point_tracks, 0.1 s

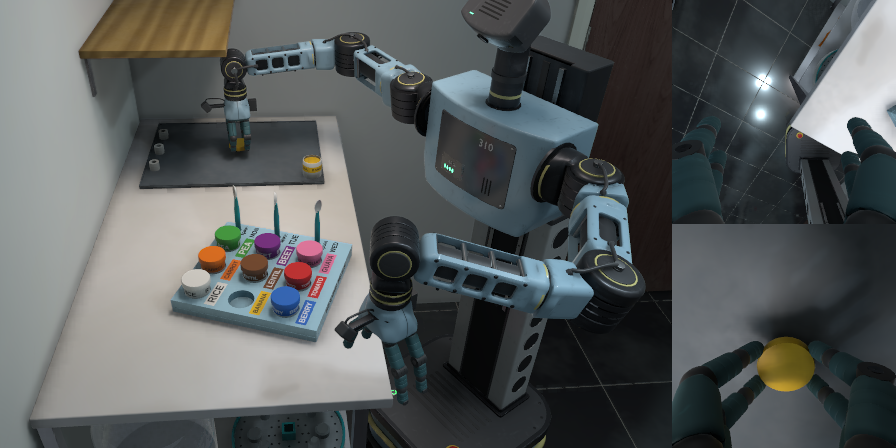R -266 -224 1707, -2 82 58, -25 -56 79, 39, tips 19 -26 130, 19 30 130, -19 30 131, -19 -26 130. L 73 212 956, -2 81 58, -59 -48 65, 112, tips 19 66 131, 19 -66 131, -19 -66 131, -19 66 131. Base. Camera 1676, 2 -81 -58
0: (235.1, 100.6, 1.637)
1: (239.5, 146.3, 1.683)
2: (236.8, 136.4, 1.730)
3: (0.019, -0.026, 0.130)
4: (0.019, 0.030, 0.130)
5: (-0.019, 0.030, 0.131)
6: (-0.019, -0.026, 0.130)
10: (388.3, 303.5, 0.887)
11: (356.8, 335.5, 1.000)
12: (411.3, 389.3, 0.913)
13: (0.019, 0.066, 0.131)
14: (0.019, -0.066, 0.131)
15: (-0.019, -0.066, 0.131)
16: (-0.019, 0.066, 0.131)
base: (0.000, 0.000, 0.000)

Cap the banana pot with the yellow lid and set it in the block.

0: (234.8, 100.9, 1.638)
1: (238.9, 145.3, 1.690)
2: (236.9, 137.8, 1.725)
3: (0.019, -0.018, 0.128)
4: (0.019, 0.016, 0.127)
5: (-0.019, 0.014, 0.127)
6: (-0.019, -0.011, 0.126)
10: (387.8, 303.4, 0.887)
11: (356.3, 335.4, 1.000)
12: (410.7, 389.1, 0.914)
